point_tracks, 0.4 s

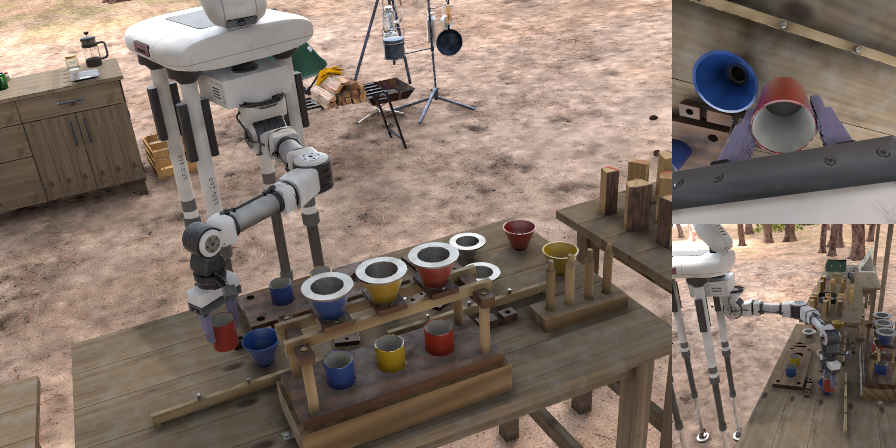R -250 232 1578, 11 89 44, -64 40 -65, 58. Base. Camera 1010, -12 -89 -45
0: (211.1, 281.7, 1.525)
1: (234.5, 319.6, 1.603)
2: (208.0, 337.4, 1.552)
base: (0.000, 0.000, 0.000)

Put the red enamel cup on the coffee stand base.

0: (244.5, 253.1, 1.578)
1: (264.9, 291.5, 1.655)
2: (241.8, 306.8, 1.607)
